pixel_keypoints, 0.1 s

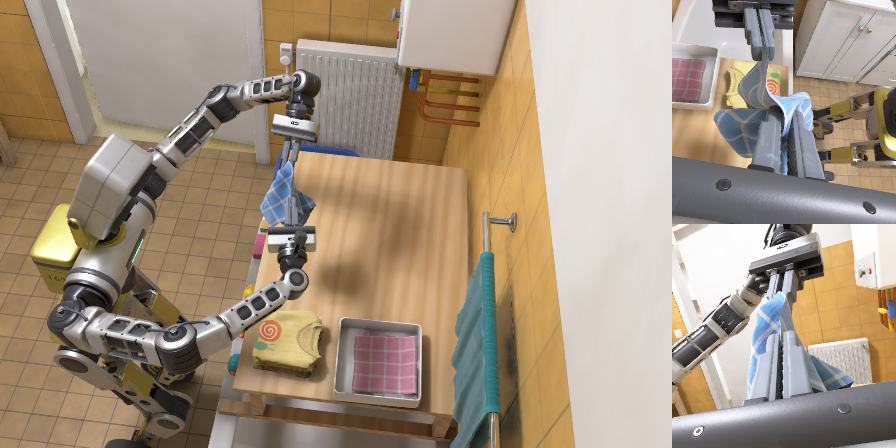R -108 -50 1632, -5 -89 45, 100 -2 7, 2. L -119 -141 1676, -21 98 3, -97 -21 11, 8. Base. Camera 2484, 4 -62 -78

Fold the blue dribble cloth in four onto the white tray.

R455535500451468500457468500 L461343500438410501464417499 B500500500
